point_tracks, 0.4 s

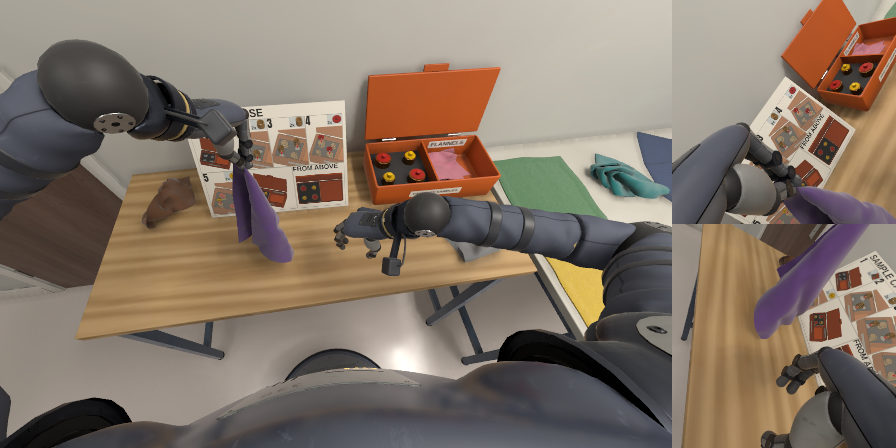R 48 57 615, -1 52 85, -89 -39 24, 50, tips 15 15 124, 24 79 126, 6 79 125, -10 40 66, -21 39 60. L -159 -108 449, 0 48 88, -37 82 -44, 0, tips 15 -42 124, 24 -46 124, 7 -51 127, -10 -42 56, -22 -41 51. Base. Head -8 58. Camera 1525, 0 -53 -85
0: (360.0, 220.1, 0.512)
1: (369.2, 253.7, 0.606)
2: (342.2, 241.4, 0.623)
3: (0.015, 0.015, 0.124)
4: (0.024, 0.079, 0.126)
5: (0.006, 0.079, 0.125)
6: (-0.010, 0.040, 0.066)
7: (-0.021, 0.039, 0.060)
10: (213.2, 97.0, 0.344)
11: (238.8, 164.2, 0.445)
12: (244.9, 155.8, 0.454)
13: (0.015, -0.042, 0.124)
14: (0.024, -0.046, 0.124)
15: (0.007, -0.051, 0.127)
16: (-0.010, -0.042, 0.056)
17: (-0.022, -0.041, 0.051)
base: (0.000, 0.000, 0.000)
head: (-0.139, 1.013)

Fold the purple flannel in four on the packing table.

0: (360.1, 220.1, 0.513)
1: (369.3, 253.7, 0.606)
2: (342.3, 241.4, 0.623)
4: (0.023, 0.079, 0.126)
6: (-0.010, 0.041, 0.066)
10: (220.5, 85.3, 0.337)
11: (245.4, 154.4, 0.440)
12: (249.0, 145.2, 0.449)
13: (0.021, -0.083, 0.099)
14: (0.016, -0.028, 0.114)
15: (0.003, -0.027, 0.111)
16: (-0.010, -0.043, 0.056)
17: (-0.021, -0.041, 0.051)
